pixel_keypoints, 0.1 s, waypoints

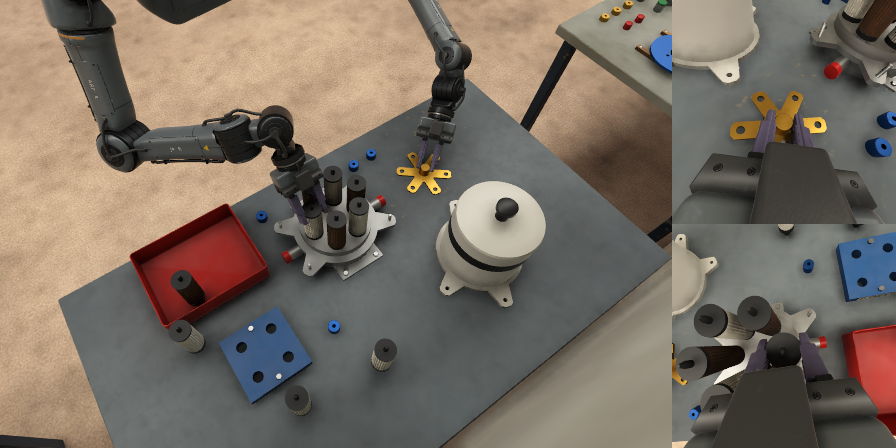R -52 -26 968, 32 80 52, -82 50 -27, 43. L 243 -157 1181, -25 96 13, -95 -27 16, 25. Base. Camera 994, -1 -48 -88

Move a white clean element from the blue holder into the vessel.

R456411501489470502462494500 L601346501584411499591413503 B500500500
